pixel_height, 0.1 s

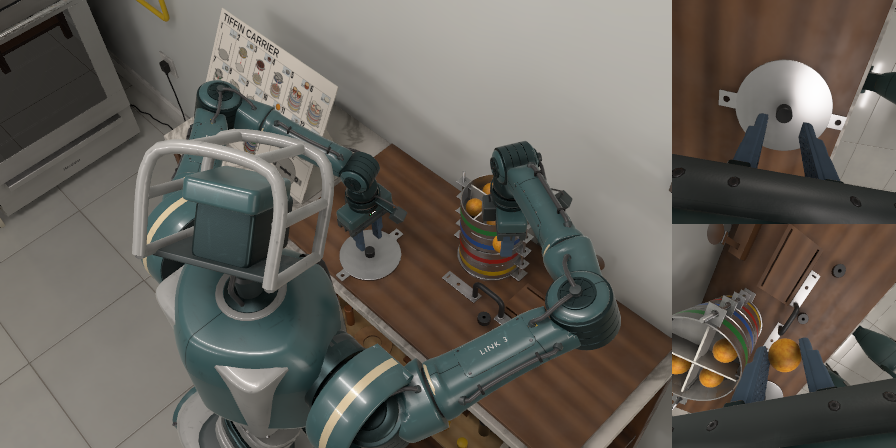R 192 1145 838, 0 100 0, -5 0 -100, 34. L -62 1304 982, 1 100 -1, -77 0 -64, 36. Base. Camera 1378, -8 78 62, 99 10 0

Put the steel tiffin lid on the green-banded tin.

R511211238501500499494 L368237075500500500500 B500500500
